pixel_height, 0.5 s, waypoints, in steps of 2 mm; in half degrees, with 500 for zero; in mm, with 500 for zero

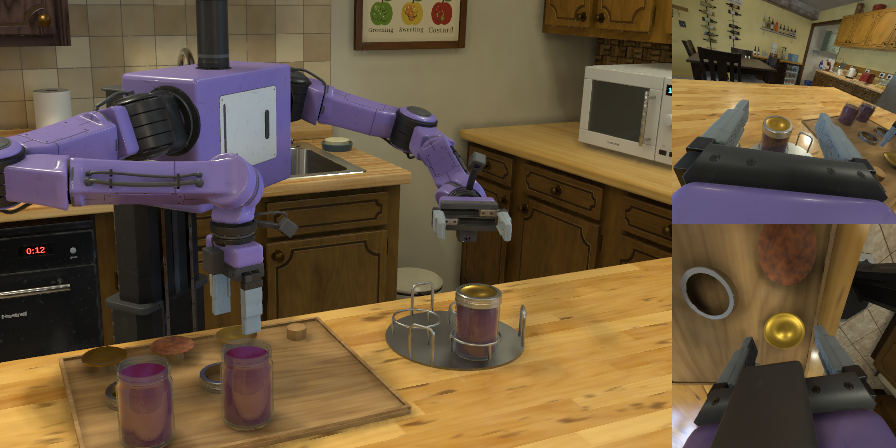R -149 489 1156, 0 100 0, -59 0 81, 84. L 227 375 1246, -4 0 -100, -100 0 4, 94. Camera 1471, 0 28 96, 100 -1 0

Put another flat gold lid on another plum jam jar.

R235329479 L473229548500500500501
